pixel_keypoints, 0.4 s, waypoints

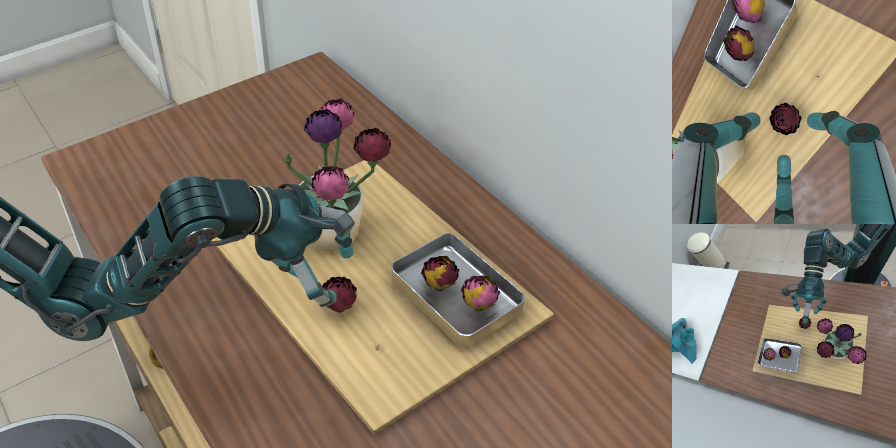R -17 64 1106, 42 56 72, -70 70 -13, 64, tips 0 -40 152, 34 20 152, -35 20 152. Base. Camera 915, -4 -72 -70

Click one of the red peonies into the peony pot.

R462533537522568534478633535t500500500i500500500m500500500 B500500500
